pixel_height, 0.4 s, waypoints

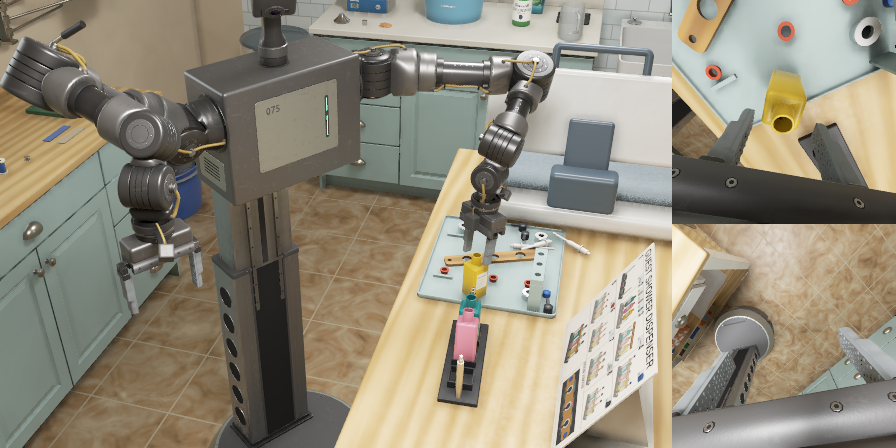R -314 823 1101, 0 100 0, -80 0 -60, 110. L 312 1100 1600, -8 100 -6, 53 -1 -85, 61. Base. Camera 1230, -1 53 85, 100 3 0

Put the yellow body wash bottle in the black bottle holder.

R165291407500500500500 L475265092506500491500 B500500500
